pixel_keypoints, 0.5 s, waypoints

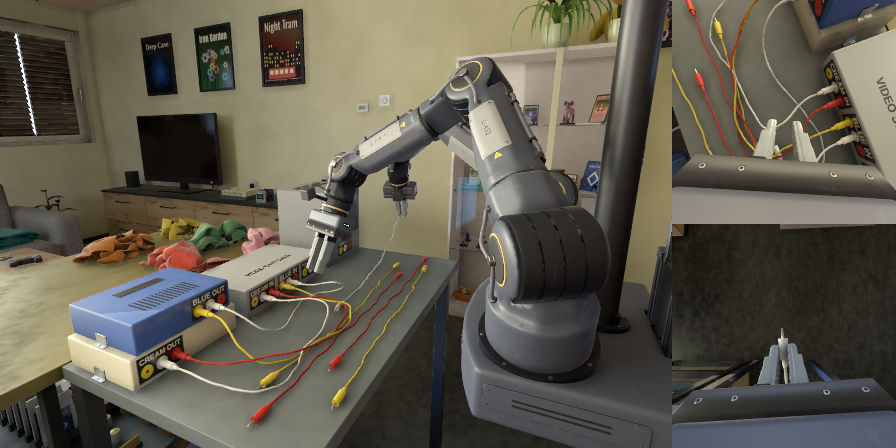R 242 -43 1449, 18 79 58, 91 8 -40, 11. L -44 93 884, -32 95 -2, -58 -18 79, 21. Base. Camera 1180, -2 -97 -24

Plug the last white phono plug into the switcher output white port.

R564430534564471531569471535 L527482612511550590526554607 B500500500
